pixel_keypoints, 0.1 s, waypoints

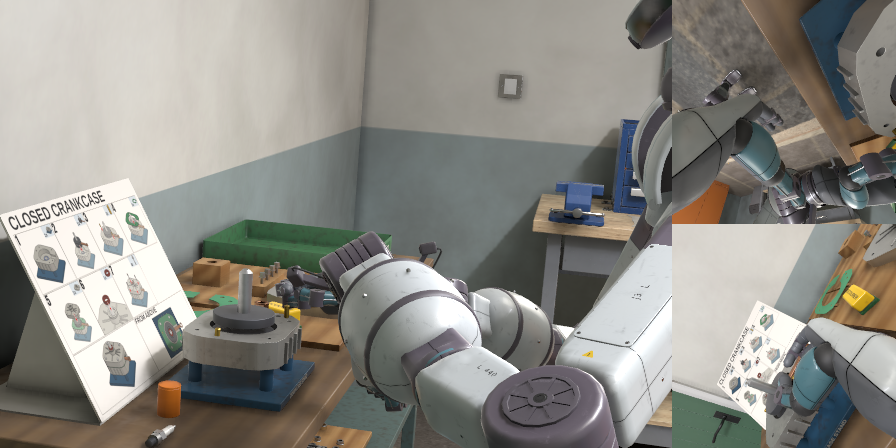R -73 109 1640, -76 2 -65, -65 -7 76, 6, tips 24 39 133, 26 77 135, 9 54 92. L 76 181 1584, 26 1 97, -6 -100 3, 119, tips 21 14 152, 30 -130 154, 6 -130 154. Base. Camera 1380, 7 -98 -17

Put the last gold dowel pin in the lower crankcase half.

R511583500458600502449597499t500501500i500500500m500500500 L531693500t500500500i500500500m500500500 B501500500
